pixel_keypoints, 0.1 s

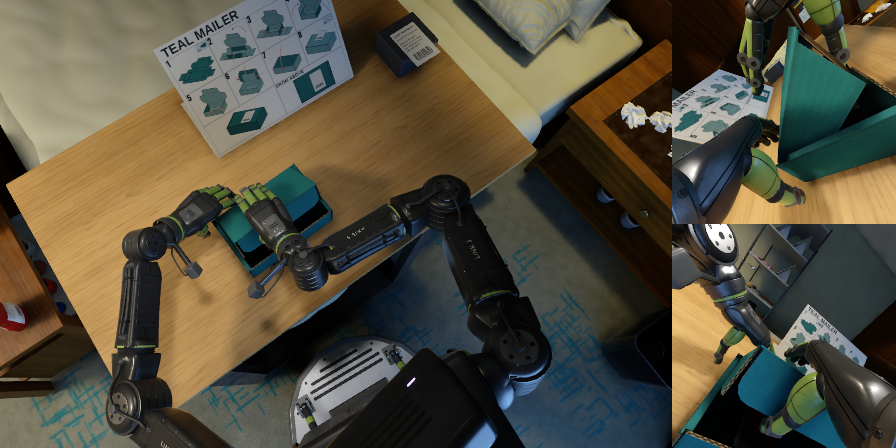R -173 -11 1058, -28 -9 95, -53 -82 -23, 96, tips 16 -10 123, 22 106 124, 4 106 125, -13 107 122, -28 104 102. L -270 -15 1136, 12 8 99, -63 77 2, 84, tips 15 3 124, 21 -97 125, 4 -96 125, -13 -97 121, -28 -97 106. Base. Camera 1125, 1 -30 -95

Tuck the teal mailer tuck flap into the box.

R430500499436524499406460498t501502501i500500500m500500500r500500500l500501499 L365481500370517500400462500t500500500i501500500m500501500l500500500 B500500500
